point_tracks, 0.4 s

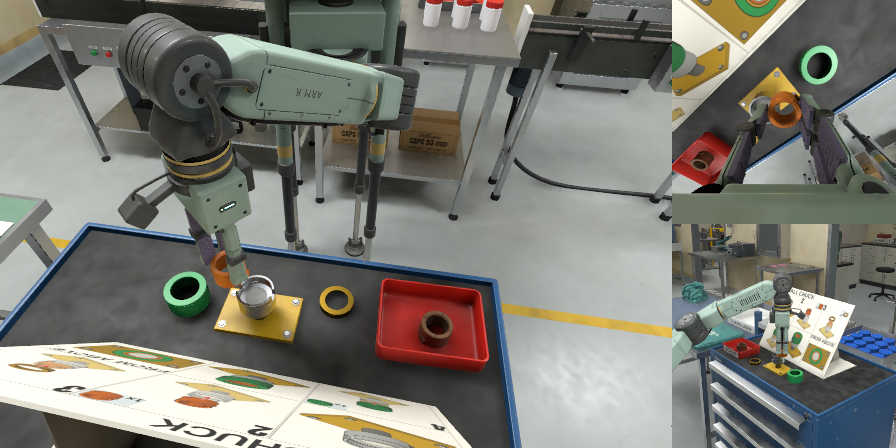R -137 44 505, -3 70 71, -65 -56 52, 40. Base. Camera 504, 2 -70 -71
0: (206.2, 184.3, 0.419)
1: (238.0, 272.6, 0.489)
2: (213.8, 243.9, 0.521)
base: (0.000, 0.000, 0.000)

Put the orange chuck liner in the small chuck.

0: (235.1, 198.9, 0.416)
1: (261.9, 284.5, 0.487)
2: (239.2, 257.4, 0.516)
